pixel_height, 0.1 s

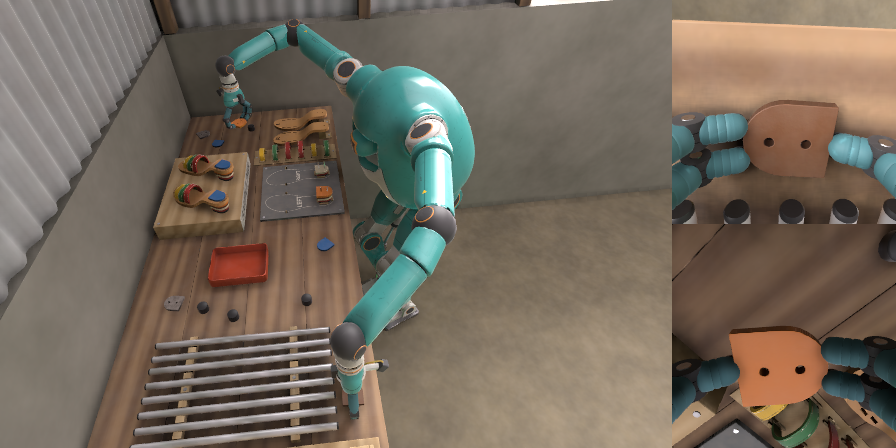R -424 842 1428, 0 100 1, 53 -1 85, 49, tips 0 -35 132, 12 30 130, -12 31 131. L -3 957 385, 1 100 -4, 8 -4 -100, 47, tips 0 36 131, 12 -29 130, -12 -28 130. Base. Camera 956, -3 71 71, 100 4 0

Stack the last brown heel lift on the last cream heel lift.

R239122115500500500486t500510497i500493498m500492497 L351394000500500499484t500490499i500506499m500505499
